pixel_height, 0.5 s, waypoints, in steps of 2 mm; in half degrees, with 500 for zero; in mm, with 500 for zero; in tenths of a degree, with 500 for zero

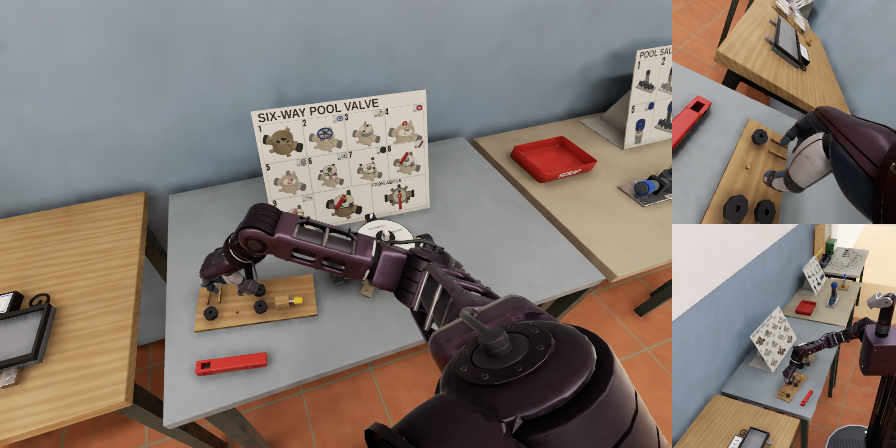R -210 559 326, 1 100 -1, -100 1 9, 23, tips 13 14 104, 13 64 105, 5 37 62, -8 34 55, -18 33 50. Base. Camera 1461, 0 75 67, 100 0 0

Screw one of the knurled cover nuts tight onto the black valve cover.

R202301444500491501501t500500500i500500500m500500500r500500499l501500499 B500500500
